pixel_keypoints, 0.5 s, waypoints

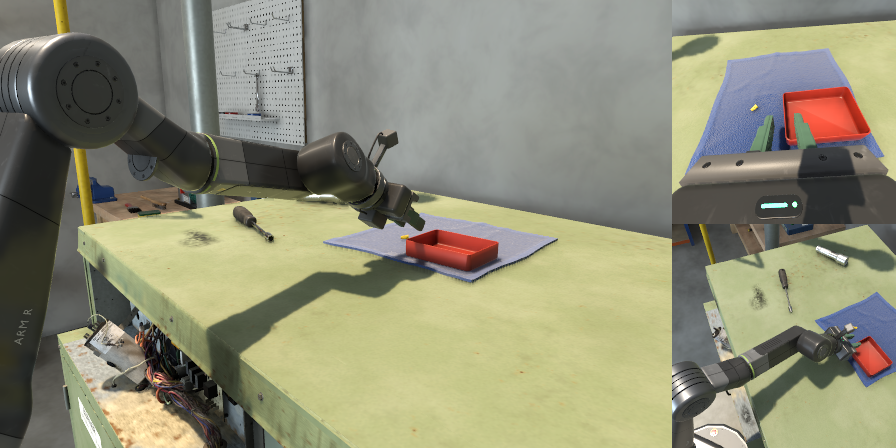R 129 -5 903, 60 37 71, 70 18 -69, 28. Camera 1437, -1 -97 -25

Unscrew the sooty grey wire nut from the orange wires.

R457441475501478469514497463
